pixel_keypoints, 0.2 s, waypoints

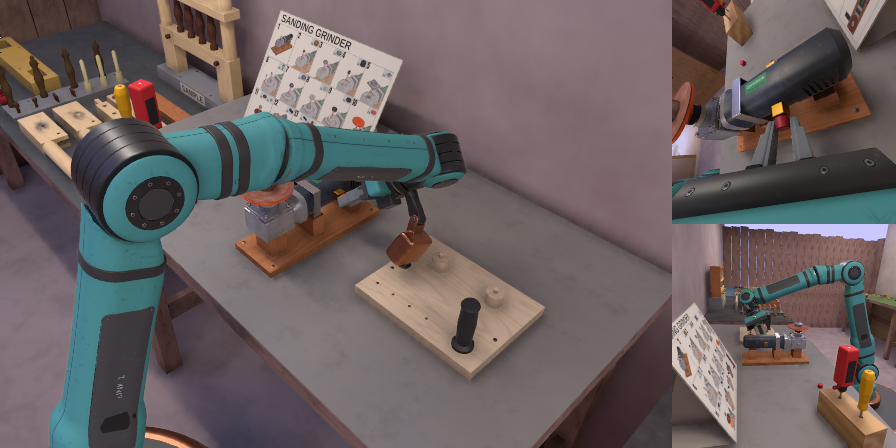R 25 -47 1203, -70 29 65, 67 -5 74, 19. Base. Camera 810, 0 -78 -63

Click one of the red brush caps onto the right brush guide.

R555432504504463507514462501 B500500500
